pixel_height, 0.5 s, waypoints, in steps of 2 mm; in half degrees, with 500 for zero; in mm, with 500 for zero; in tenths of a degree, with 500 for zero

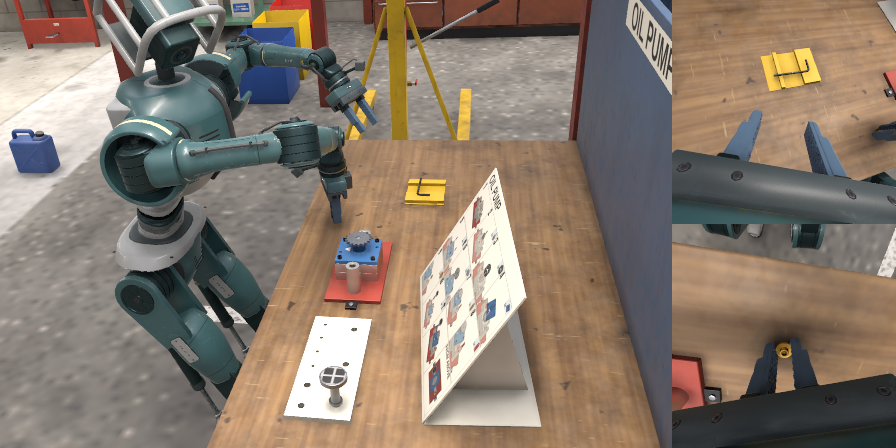R -65 865 1500, 0 100 -1, -19 1 98, 17. L 29 723 1740, 53 76 -37, -58 1 -81, 51. Base. Camera 1743, -4 51 86, 100 8 0

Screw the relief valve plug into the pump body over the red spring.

R334219485501485500483 B500500500
